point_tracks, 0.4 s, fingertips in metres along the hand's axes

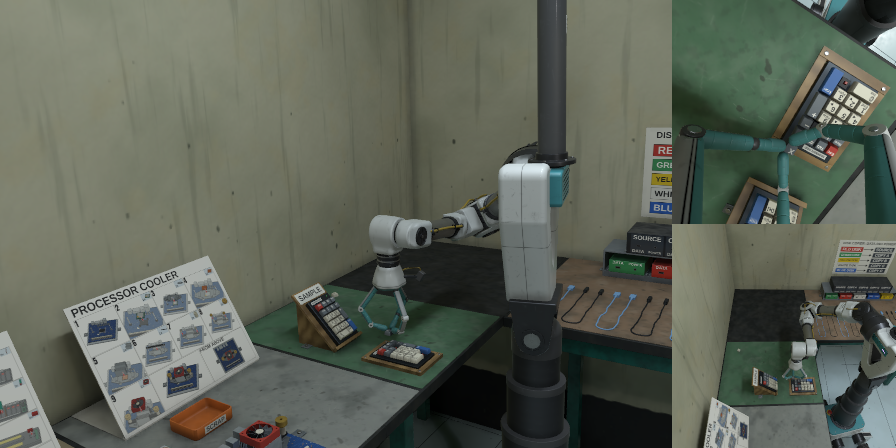R 145 299 1652, 5 97 25, -59 23 -77, 10, tips 0 -4 167, 13 6 168, -13 6 168. Base. Camera 724, -6 -97 -24
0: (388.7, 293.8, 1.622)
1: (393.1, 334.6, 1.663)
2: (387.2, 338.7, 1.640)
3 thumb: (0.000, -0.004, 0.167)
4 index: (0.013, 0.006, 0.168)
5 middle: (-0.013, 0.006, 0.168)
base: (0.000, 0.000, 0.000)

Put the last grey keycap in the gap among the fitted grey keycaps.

0: (395.7, 303.0, 1.585)
1: (399.4, 345.3, 1.622)
2: (395.5, 348.3, 1.606)
3 thumb: (0.000, -0.005, 0.166)
4 index: (0.009, 0.006, 0.167)
5 middle: (-0.009, 0.006, 0.167)
